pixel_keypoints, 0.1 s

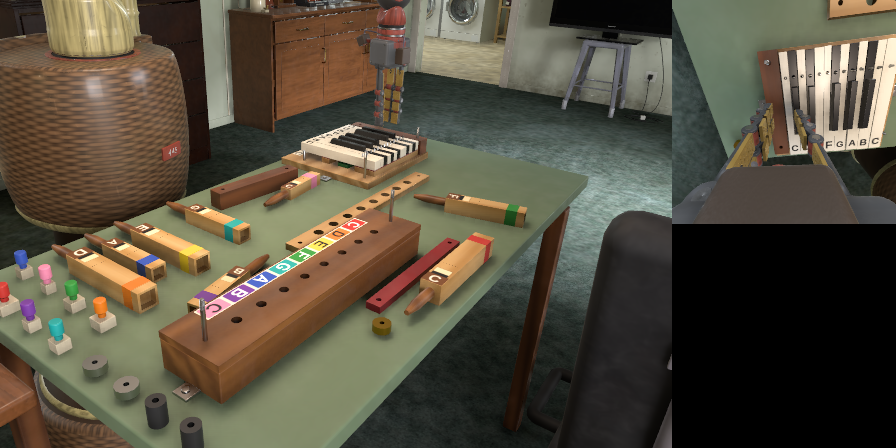R 118 -259 1382, -3 89 45, -65 32 -69, 35. Base. Camera 468, 3 -90 -44

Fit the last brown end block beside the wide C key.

R534259468546334472518342466 B500500500
